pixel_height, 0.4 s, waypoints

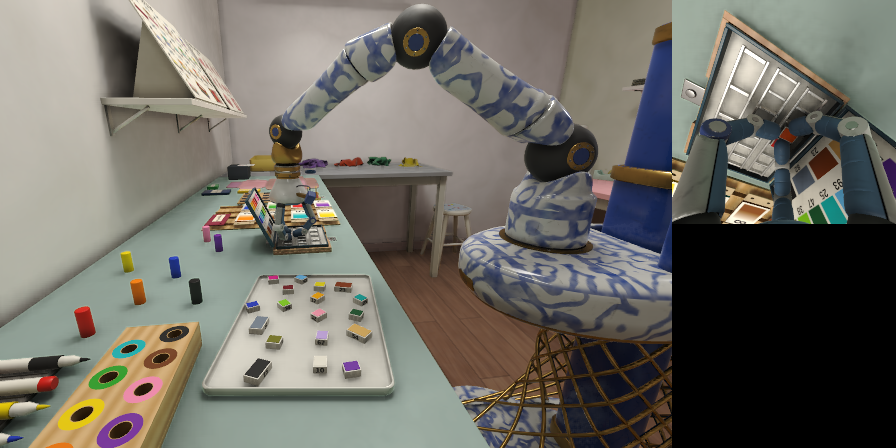R -114 258 750, 0 100 0, -98 0 -17, 14, tips 0 -13 131, 15 6 133, -15 6 132. Base. Camera 277, 0 29 96, 100 0 0

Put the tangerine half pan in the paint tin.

R290236019500500500502t500495501i501503499m499503500 B500500500
